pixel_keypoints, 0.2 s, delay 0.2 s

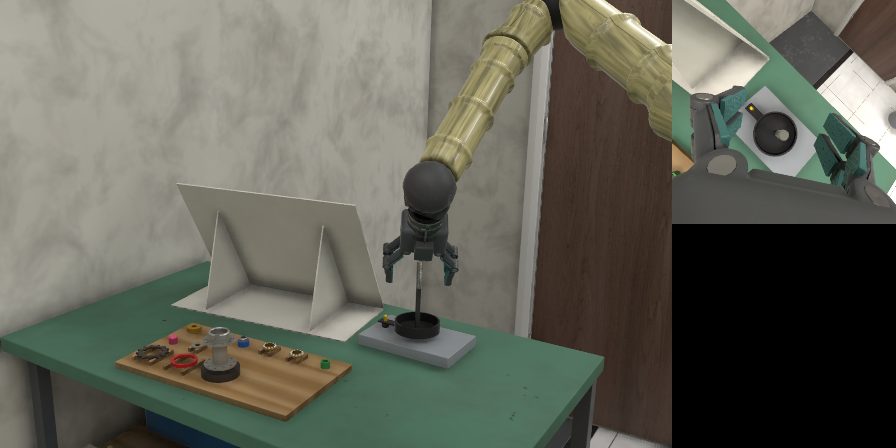R 155 89 1438, 0 65 76, 100 5 -5, 96. Base. Camera 614, 0 -96 -27

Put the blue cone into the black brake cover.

R569470469535533473599536470 B500500500
